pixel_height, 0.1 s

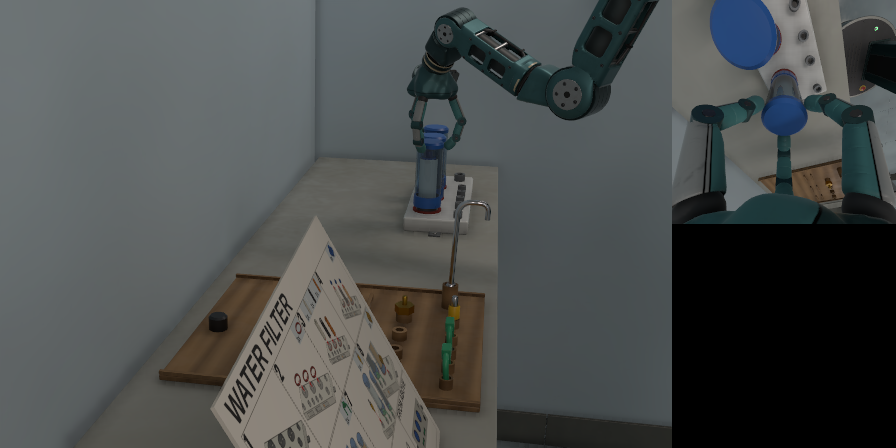R 195 380 1697, 0 100 0, 45 0 -89, 55, tips 0 -35 152, 31 18 153, -31 18 153. Base. Camera 554, 0 31 95, 100 -1 0

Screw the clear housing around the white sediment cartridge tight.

R429142172500506500496t500501500i496498499m504498499 B500500500
